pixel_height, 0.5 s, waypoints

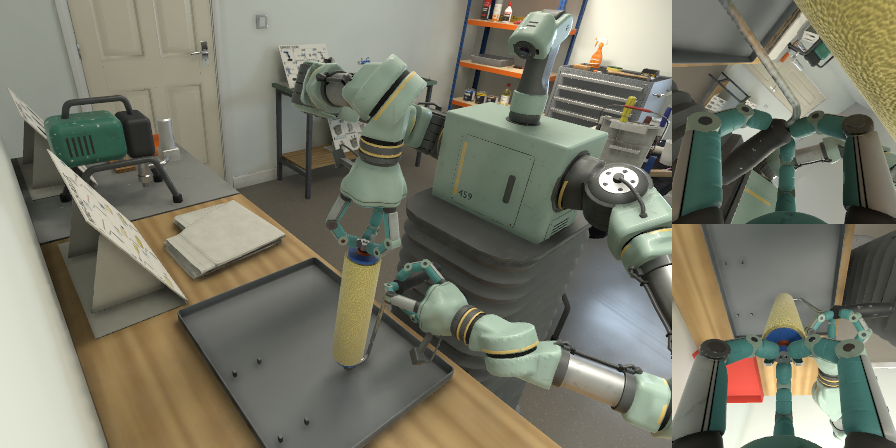R 64 356 547, -4 100 2, 99 4 9, 13, tips 0 -15 132, 12 6 132, -14 8 132. L 138 484 625, -62 12 77, -77 -25 -59, 21, tips 0 15 127, 22 -10 132, -15 -4 130. Base. Camera 654, 3 50 87, 100 -6 0

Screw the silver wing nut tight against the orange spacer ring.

R364245299494644503487t500503498i494499496m505496497 L394281170500500500485t500495496i477511483m516499492 B500500500
